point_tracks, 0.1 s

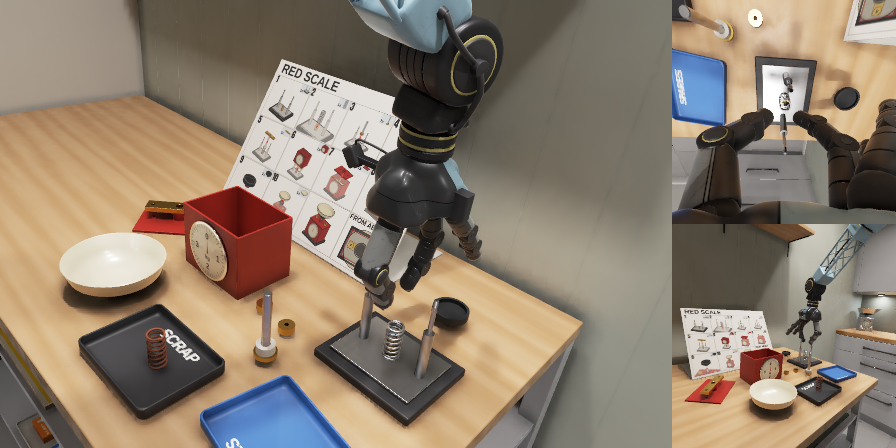R 76 72 660, -10 84 53, 69 -33 65, 26, tips 0 -26 176, 30 121 160, 0 22 178, -30 122 160. Camera 514, 9 -87 -49
0: (414.3, 196.2, 0.596)
1: (385.5, 289.3, 0.645)
2: (408.4, 274.4, 0.674)
3: (0.000, -0.026, 0.176)
4: (0.030, 0.121, 0.160)
5: (0.000, 0.022, 0.178)
6: (-0.030, 0.122, 0.160)

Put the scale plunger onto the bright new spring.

0: (403.2, 165.8, 0.578)
1: (375.6, 263.6, 0.628)
2: (397.1, 250.0, 0.656)
3: (0.000, -0.025, 0.176)
4: (0.030, 0.123, 0.158)
5: (0.000, 0.019, 0.177)
6: (-0.030, 0.124, 0.158)
